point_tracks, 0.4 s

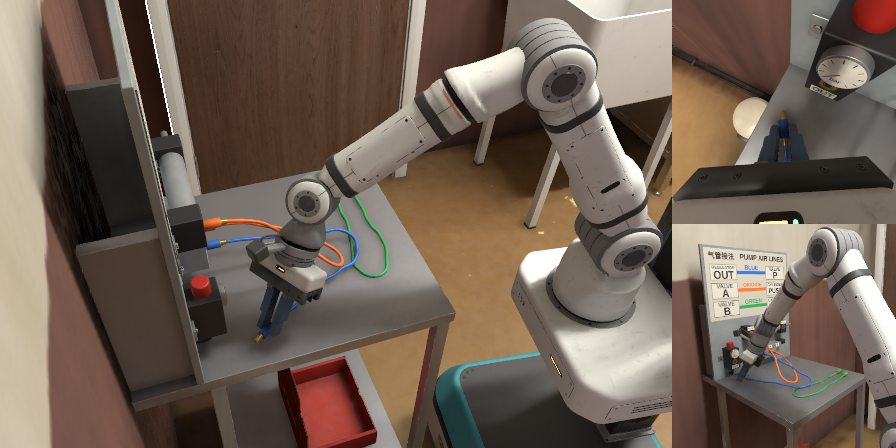R -105 160 996, -32 89 33, -78 -44 45, 14. Camera 840, 1 -72 -69
0: (291.8, 257.6, 0.957)
1: (277.0, 328.5, 0.989)
2: (261.7, 317.6, 1.004)

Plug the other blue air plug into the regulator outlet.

0: (297.0, 244.0, 0.922)
1: (268.2, 307.7, 0.968)
2: (262.9, 298.7, 0.981)
